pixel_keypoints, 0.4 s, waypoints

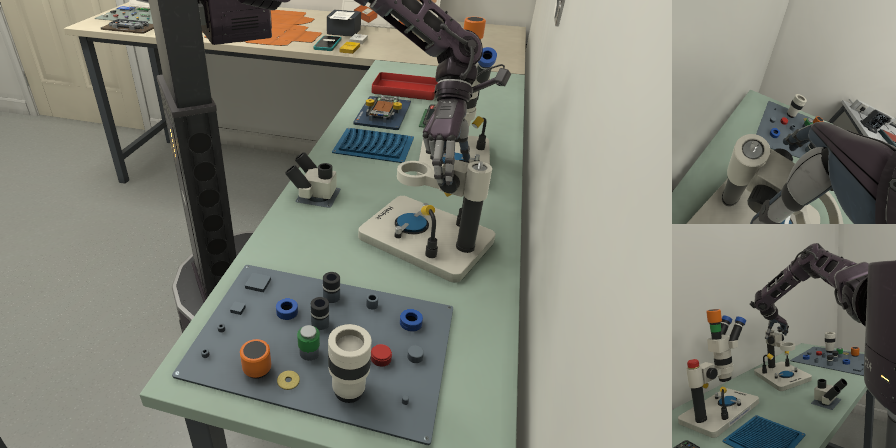R 213 -101 942, 21 86 46, -54 49 -68, 81, tips 13 -11 103, 20 89 104, 5 89 105, -8 33 55, -18 33 50. Base. Camera 651, 0 -81 -59

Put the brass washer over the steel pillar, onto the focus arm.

R612289480630374482609408481t500500500i500499500m500501500r500501501l500500500 B500500500
